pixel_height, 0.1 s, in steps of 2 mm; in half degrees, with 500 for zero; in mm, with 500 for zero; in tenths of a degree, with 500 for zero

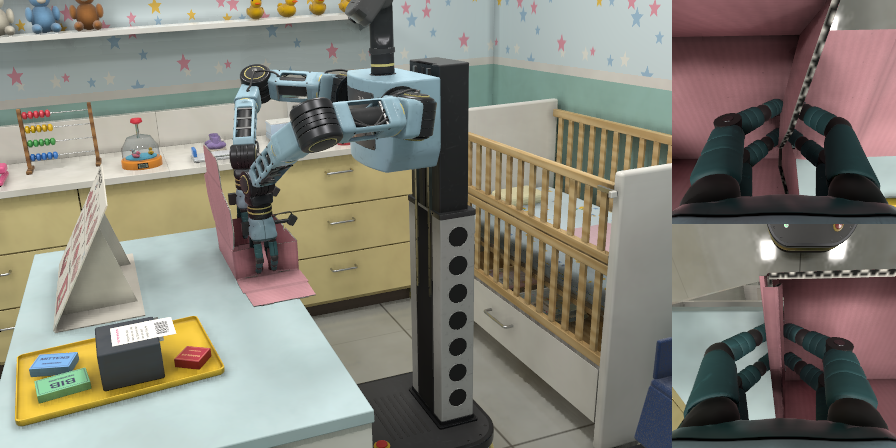R -271 627 1792, 0 100 0, 31 0 -95, 5, tips 19 -16 129, 19 5 128, -19 6 128, -19 -15 128. L -213 642 1580, 0 100 0, 31 0 -95, 0, tips 21 7 129, 19 -8 129, -19 -6 129, -19 8 129. Base. Camera 1481, -2 32 95, 100 5 0

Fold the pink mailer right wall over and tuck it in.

R250234425500500500505t500497500i500503500m500503500r500497500 L264266419500500500500t500492496i500512495m500516491r500485493 B500500500
